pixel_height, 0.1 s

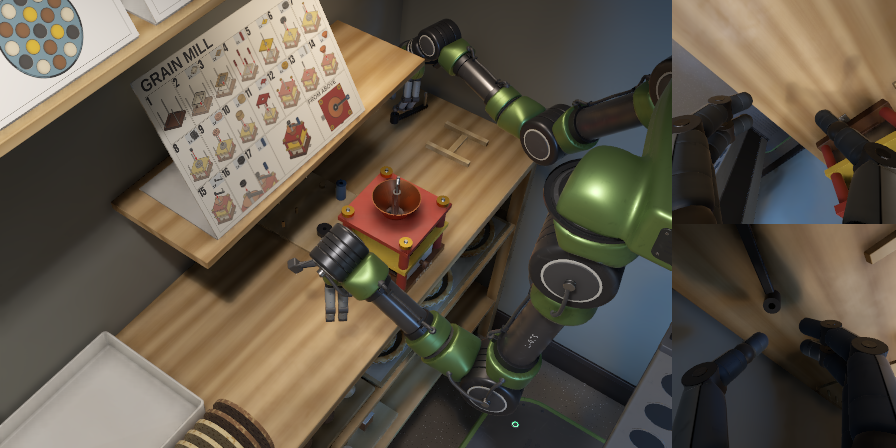R 167 1343 1563, -23 97 -8, 37 1 -93, 29, tips 0 -24 146, 12 23 147, -12 23 146. L 14 1284 924, 0 100 0, -7 0 100, 60, tips 0 39 146, 12 -38 147, -12 -38 147. Base. Camera 1427, 1 76 65, 100 -1 0

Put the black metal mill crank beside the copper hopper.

R395099066502495493501t500500500i500500500m500500500 L333297143500500500501t500500500i500499500m500499500 B500500500
